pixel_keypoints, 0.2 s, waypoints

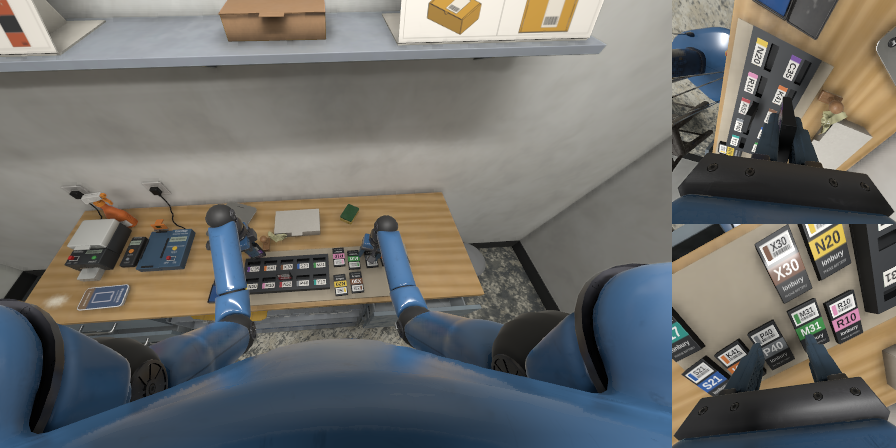R 136 130 938, -14 55 82, -97 -24 -1, 58. L -305 100 833, 12 53 84, -29 -79 54, 18. Base. Camera 947, 0 -54 -84

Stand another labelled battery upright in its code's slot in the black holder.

R540523525542543525524543523 L396514522409533516408542524 B500500500
